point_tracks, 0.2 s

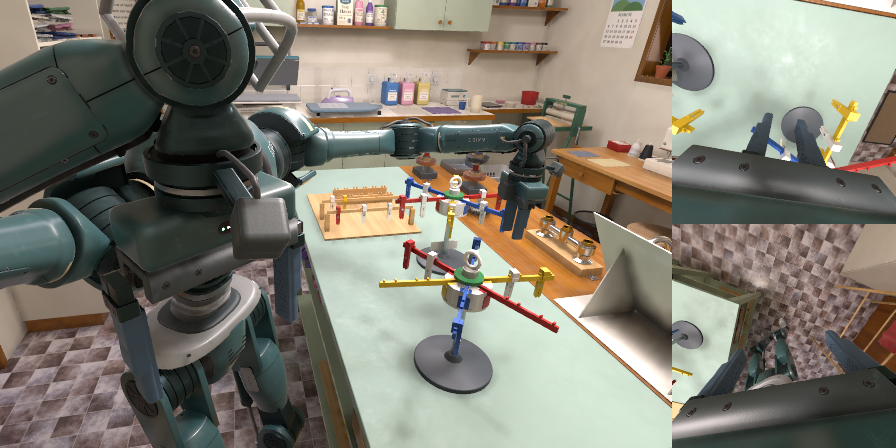R -86 89 318, -3 90 44, -70 30 -65, 110. L 391 12 906, -2 90 44, 12 43 -89, 32. Base. Camera 1511, 3 -90 -44
0: (208.4, 193.8, 0.265)
1: (289.1, 301.8, 0.360)
2: (140.6, 383.4, 0.275)
10: (523.4, 177.3, 0.853)
11: (517.7, 234.0, 0.882)
12: (505.8, 223.5, 0.929)
base: (0.000, 0.000, 0.000)

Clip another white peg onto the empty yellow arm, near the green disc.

0: (208.1, 194.4, 0.265)
1: (288.9, 302.4, 0.360)
2: (140.1, 384.2, 0.275)
10: (501.5, 167.8, 0.912)
11: (496.5, 221.4, 0.940)
12: (486.1, 212.1, 0.987)
